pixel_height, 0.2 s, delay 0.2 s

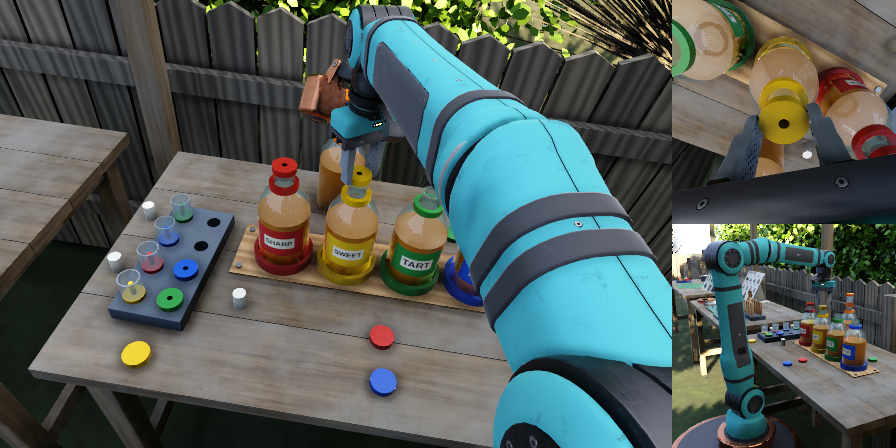R 80 449 598, 0 100 0, -84 0 -54, 43. Camera 691, 6 69 72, 100 -9 0

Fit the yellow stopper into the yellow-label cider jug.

R357180224500500500488
